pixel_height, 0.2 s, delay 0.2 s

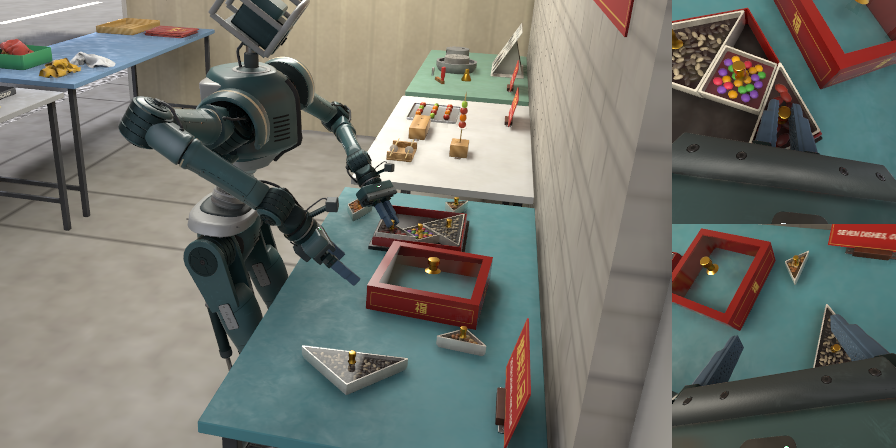R 42 696 1349, 69 70 17, 25 -1 -97, 110. L 188 830 1895, 47 66 -58, -77 -1 -63, 15. Base. Camera 903, 1 41 91, 100 -3 0

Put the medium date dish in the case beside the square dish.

R344265207 L391224063500499500521
